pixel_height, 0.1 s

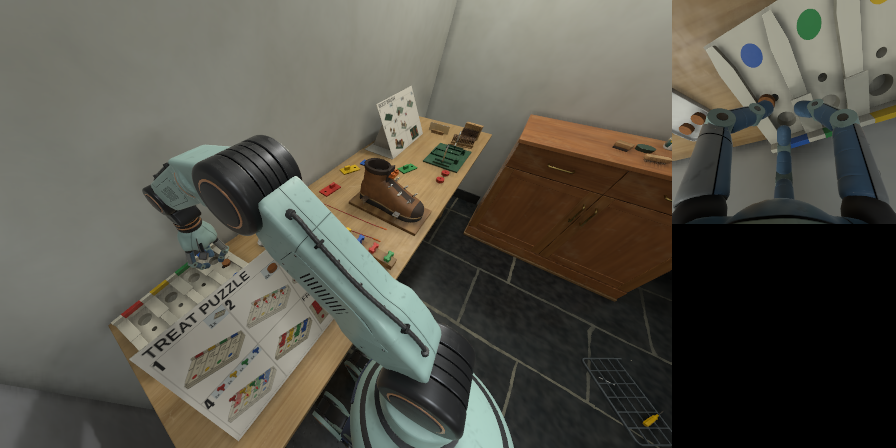R -382 572 404, -1 100 0, -100 -1 -8, 29, tips 0 -23 147, 19 11 146, -19 11 146. Base. Camera 667, 0 72 70, 100 0 0

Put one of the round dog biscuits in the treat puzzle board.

R218254091500496500501t500500500i500500500m500500500 B500500500
